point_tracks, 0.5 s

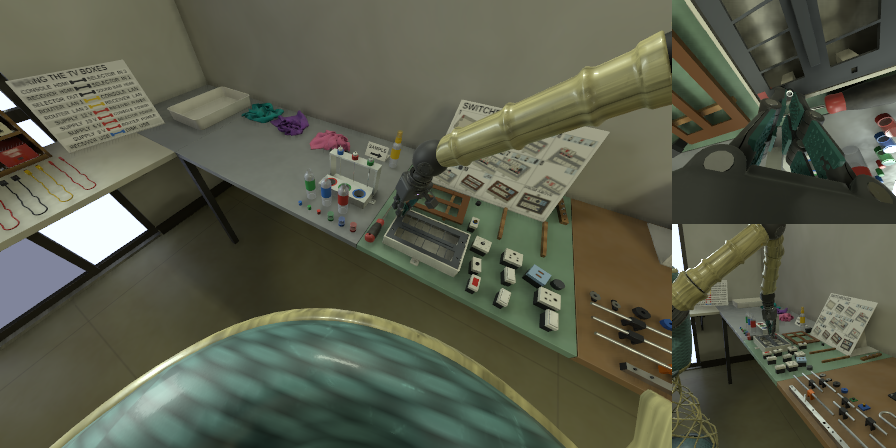R 214 -55 747, -7 45 89, -95 23 -19, 8. Base. Camera 602, 0 -63 -77
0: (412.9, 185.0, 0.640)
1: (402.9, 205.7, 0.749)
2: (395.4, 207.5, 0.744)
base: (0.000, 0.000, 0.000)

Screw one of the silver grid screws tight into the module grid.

0: (411.6, 186.5, 0.642)
1: (404.0, 206.5, 0.753)
2: (392.4, 209.0, 0.745)
